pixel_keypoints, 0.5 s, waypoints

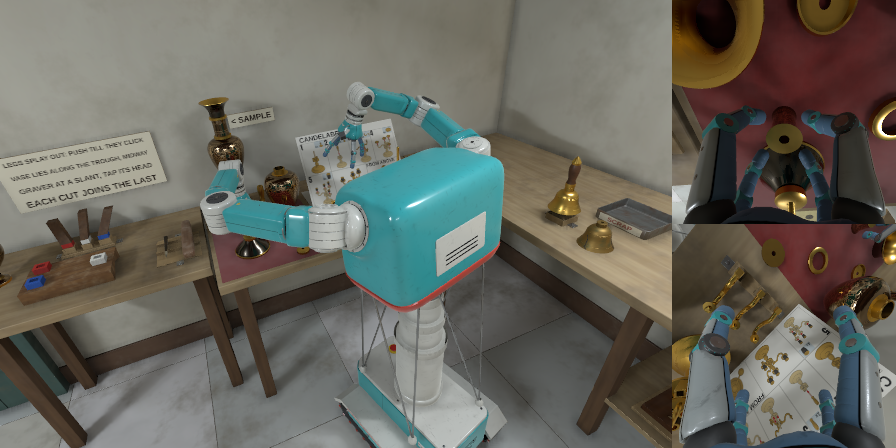R 29 -249 1309, -23 74 63, -37 -67 64, 126, tips 0 -73 123, 72 0 123, 0 72 123, -72 0 123. L -331 1 1349, 9 85 53, 48 -50 72, 55, tips 0 34 123, 35 0 123, 0 -35 123, -34 0 123. Base. Camera 735, -9 -84 -53

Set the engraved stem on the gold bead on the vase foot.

R516348501515411500499378500i500500500 L402459503415495501403509507i500500500m500500500r500500500
